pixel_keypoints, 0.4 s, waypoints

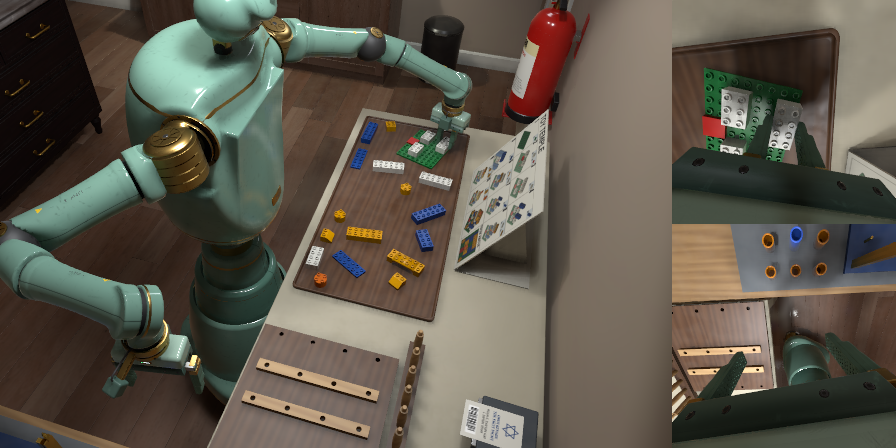R -295 273 934, -2 70 72, -99 -9 6, 110. L 351 -262 1737, -2 69 73, 82 43 -38, 31. Base. Camera 1091, 2 -70 -72

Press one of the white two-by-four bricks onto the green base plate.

R315677500367738500294726500 L613336507609383510603381503 B500500500
